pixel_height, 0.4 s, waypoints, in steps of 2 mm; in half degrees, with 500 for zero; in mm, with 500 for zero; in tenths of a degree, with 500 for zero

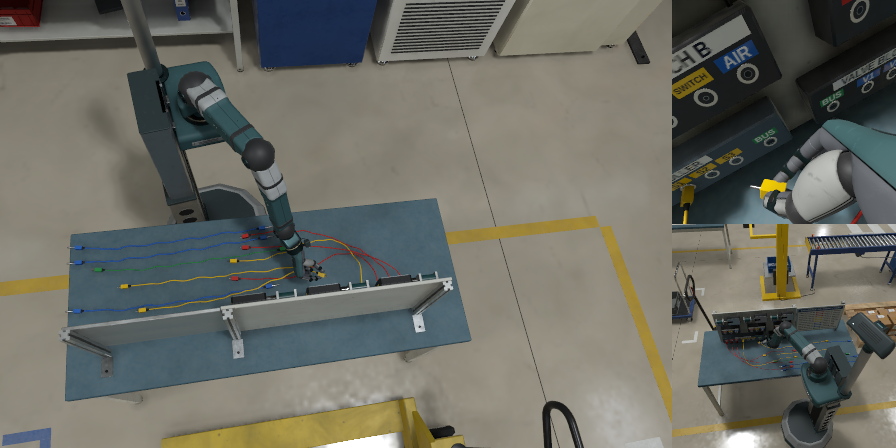R 142 1807 524, 85 52 -9, -36 46 -81, 1, tips 16 36 124, 16 60 125, 7 45 62. Base. Camera 2802, 10 92 37, 99 -11 0

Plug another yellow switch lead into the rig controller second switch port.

R331272501531530479499t502517494i503484494m500500500 B500500500
